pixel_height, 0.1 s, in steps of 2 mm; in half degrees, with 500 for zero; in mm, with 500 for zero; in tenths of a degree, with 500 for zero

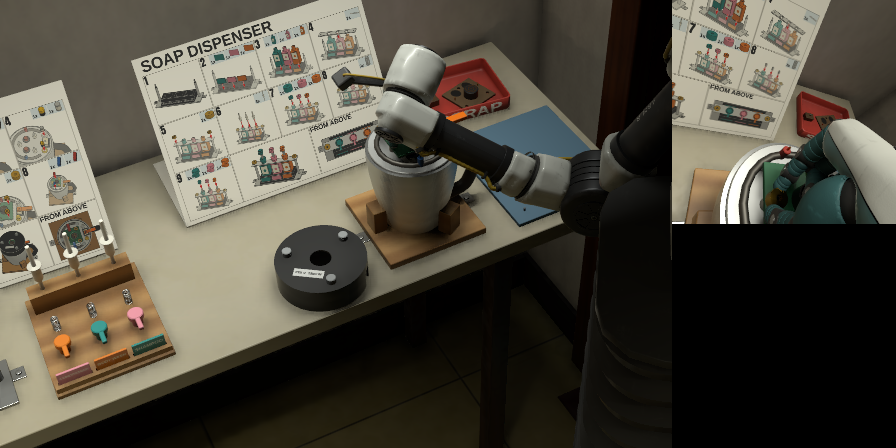R 4 1147 1368, -11 99 -1, 1 1 100, 3, tips 14 34 124, 16 60 125, 6 44 66, -10 41 58, -21 40 53. Base. Camera 2150, -5 70 71, 100 7 0

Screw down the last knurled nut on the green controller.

R391134501501540499497t501504499i500496499m500500500r500500500l500500500 B500500500
